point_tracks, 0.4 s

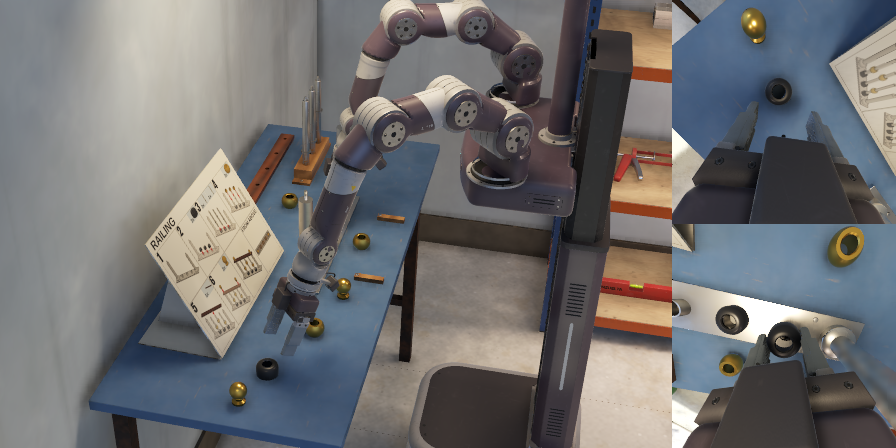R -2 -56 2585, -21 84 50, -16 -54 83, 45. L -116 237 2118, -36 87 33, -49 -48 73, 70. Base. Camera 1415, 1 -84 -54
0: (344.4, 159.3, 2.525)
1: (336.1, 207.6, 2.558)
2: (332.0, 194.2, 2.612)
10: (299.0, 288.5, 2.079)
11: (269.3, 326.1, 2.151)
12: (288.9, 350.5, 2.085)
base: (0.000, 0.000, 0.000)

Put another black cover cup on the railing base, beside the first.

0: (344.4, 159.2, 2.525)
1: (335.9, 206.5, 2.562)
2: (332.4, 195.1, 2.608)
10: (296.1, 296.0, 2.064)
11: (264.8, 334.1, 2.133)
12: (285.4, 358.6, 2.068)
